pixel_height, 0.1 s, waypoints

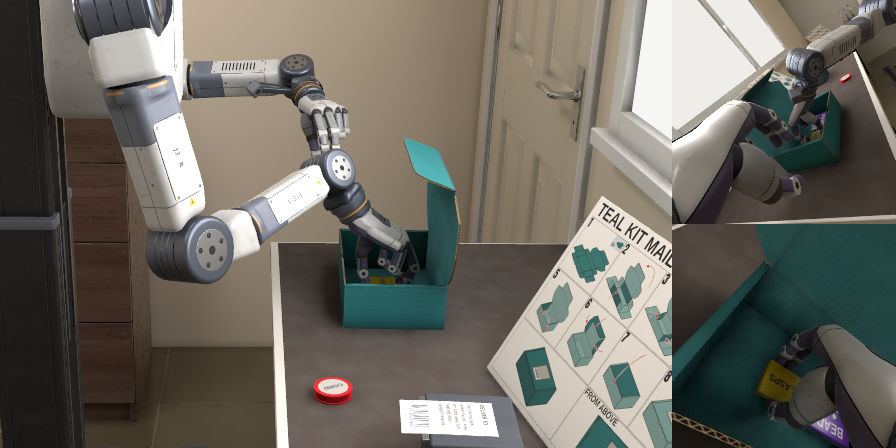R 106 701 1605, 0 100 0, 100 0 3, 41, tips 15 18 125, 24 74 125, 6 74 126, -10 43 55, -22 42 51. L -4 551 1835, 20 85 -49, -31 53 79, 43, tips 15 -18 125, 23 -76 125, 6 -76 126, -10 -40 66, -21 -39 59. Base. Camera 720, 1 35 94, 100 -3 0

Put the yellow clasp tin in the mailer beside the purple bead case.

R382280018500500500506t500496500i500504500m500504500r500500500l501499500 L323155169501500500499t500500500i500500501r500500499l500500500 B500500500
